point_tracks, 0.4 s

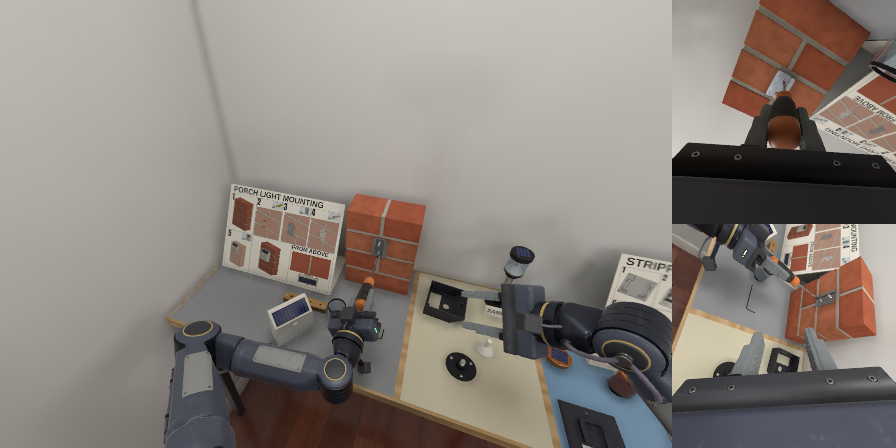R 259 166 551, -52 10 85, 4 -99 15, 48. L 74 183 733, 33 -55 77, -86 15 48, 29. Base. Camera 746, 0 -81 -59
0: (539.4, 320.7, 0.449)
1: (469.6, 327.2, 0.546)
2: (468.8, 291.0, 0.556)
10: (350.1, 333.7, 0.642)
11: (355.1, 294.4, 0.745)
12: (372.5, 293.8, 0.722)
base: (0.000, 0.000, 0.000)

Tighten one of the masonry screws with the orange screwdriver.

0: (539.5, 320.8, 0.449)
1: (469.7, 327.2, 0.546)
2: (468.9, 291.1, 0.556)
10: (350.4, 333.4, 0.643)
11: (361.0, 294.6, 0.740)
12: (366.9, 292.6, 0.728)
